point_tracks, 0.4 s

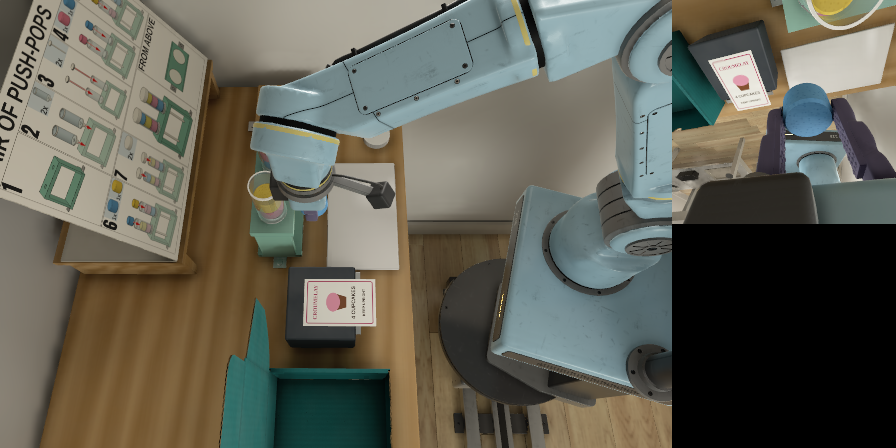R -33 -19 643, 2 40 92, 2 -92 40, 38. Base. Camera 813, -2 -40 -92
0: (303.3, 163.9, 0.532)
1: (309.8, 228.9, 0.631)
2: (311.4, 190.1, 0.654)
base: (0.000, 0.000, 0.000)

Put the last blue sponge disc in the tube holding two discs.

0: (244.7, 136.4, 0.535)
1: (260.0, 204.1, 0.634)
2: (263.2, 167.7, 0.656)
